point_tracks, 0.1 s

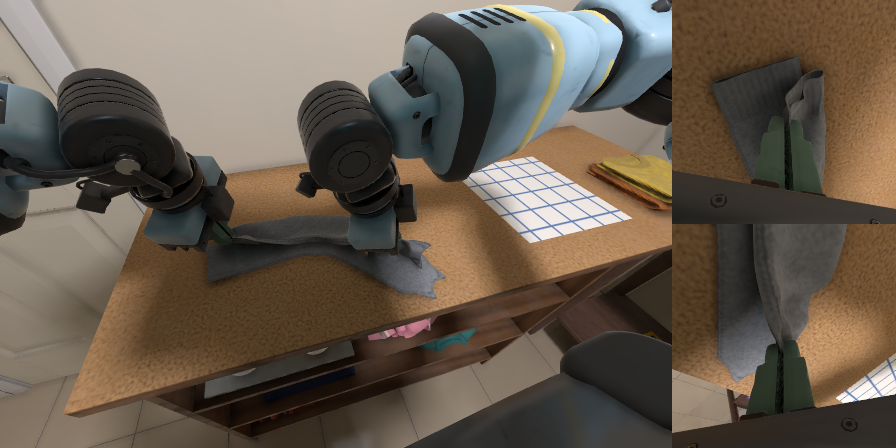R 87 24 379, 39 47 79, 13 -88 46, 2. L -177 18 392, 2 46 89, 5 -89 46, 3. Base. Head -19 45. Camera 1192, 0 -71 -70
0: (370.0, 194.4, 0.284)
1: (392.1, 245.4, 0.374)
2: (392.5, 232.0, 0.384)
10: (179.1, 190.4, 0.286)
11: (224.4, 228.1, 0.397)
12: (220.8, 241.1, 0.387)
base: (0.000, 0.000, 0.000)
head: (-0.329, 0.781)

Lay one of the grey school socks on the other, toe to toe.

0: (371.5, 223.2, 0.279)
1: (391.1, 266.7, 0.371)
2: (392.2, 254.1, 0.380)
10: (174.2, 221.8, 0.280)
11: (222.2, 250.5, 0.392)
12: (219.0, 262.7, 0.383)
head: (-0.326, 0.781)
